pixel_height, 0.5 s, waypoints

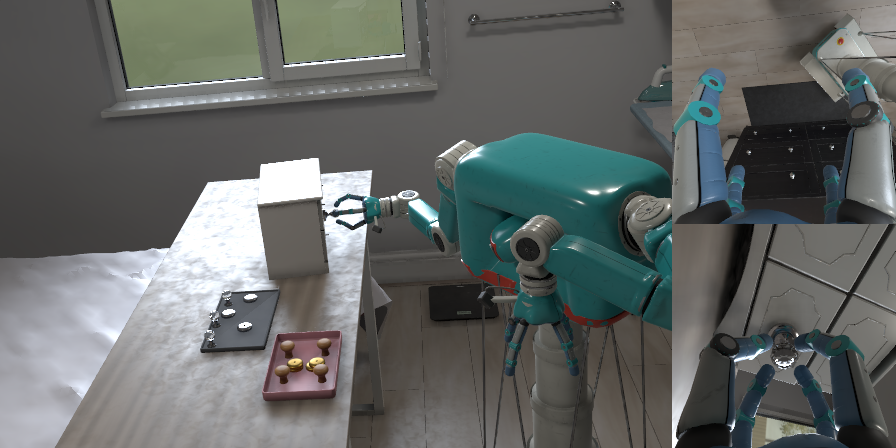R -97 983 2263, -100 -1 -7, -2 -91 40, 34, tips 0 -24 123, 23 0 122, 0 23 123, -22 0 123. L 267 817 1195, 2 100 -1, -58 2 82, 126, tips 0 73 123, 73 0 123, 0 -73 123, -73 0 123. Base. Camera 1065, -4 41 91, 99 11 0

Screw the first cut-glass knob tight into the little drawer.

R337212083518501501486t500508501i493500501m500494500r507500501 L539351249 B500500500
